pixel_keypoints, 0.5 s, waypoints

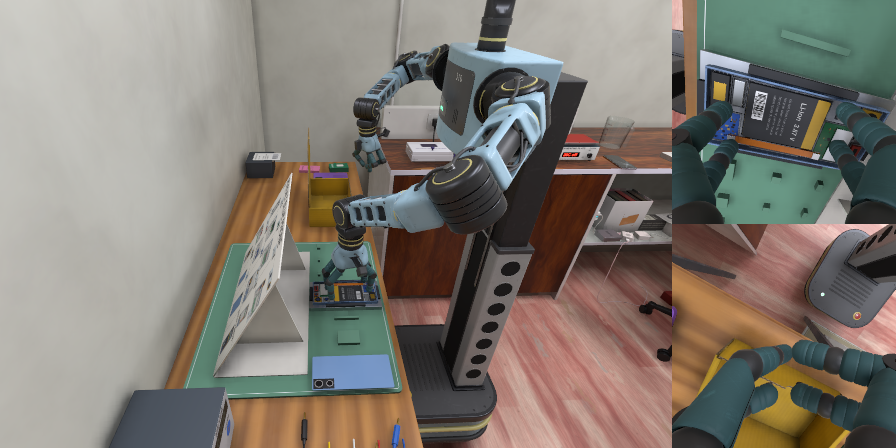R 122 -200 1310, 10 79 60, 55 46 -70, 0, tips 1 0 133, 19 13 106, -19 13 105, -19 -12 105. L 32 158 920, -2 84 54, -96 14 -25, 83, tips 19 49 131, 19 -49 131, -19 -49 131, -19 49 132. Base. Camera 676, 2 -84 -54

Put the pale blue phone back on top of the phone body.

R531370500531415500534418500t500500500i500500500m500501500r500501500 L515554435499633410526594468t500501500i500499500m500499500r500501500 B500500500
